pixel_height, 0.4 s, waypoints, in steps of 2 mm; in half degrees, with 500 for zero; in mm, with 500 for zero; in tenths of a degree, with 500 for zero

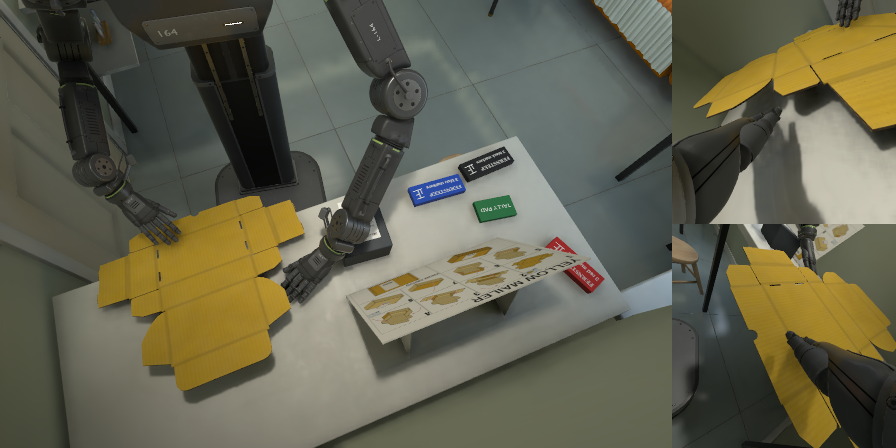R -475 995 428, -4 100 3, 79 5 -62, 24, tips 47 87 62, 23 120 82, 4 128 87, -14 121 82, -34 104 70. L -64 988 276, -8 99 -6, 76 10 64, 23, tips 46 -88 62, 22 -120 82, 4 -126 90, -15 -121 82, -34 -104 70. Base. Camera 1740, 0 92 39, 100 0 0

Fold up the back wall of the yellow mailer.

R156218376500500500501t500500500i500500500m500502495r500500500l500500500 L284288369493500509501t500500500i500500500m500497496r500500500l500500500 B500500500
